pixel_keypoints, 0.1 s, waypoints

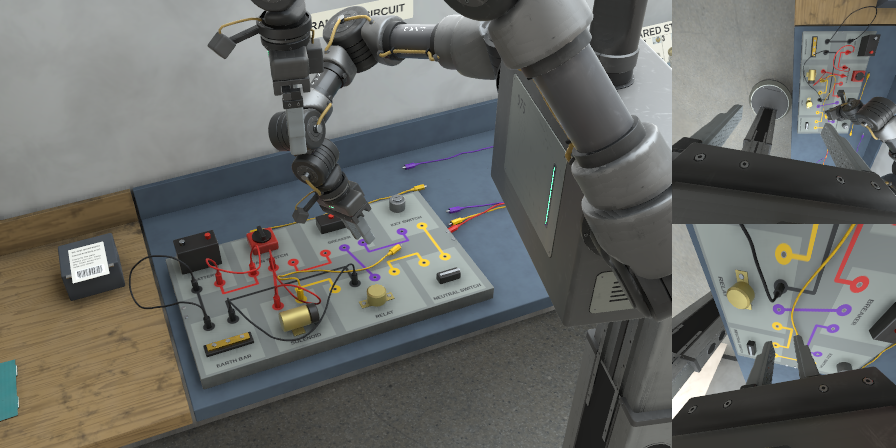R 55 22 1563, 45 68 58, -60 -25 76, 28. L -57 -141 1048, 6 78 63, -12 -62 78, 110. Base. Camera 1135, -5 -78 -63

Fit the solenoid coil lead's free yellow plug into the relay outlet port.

R502487511544523520531507518 L449226500 B500500500
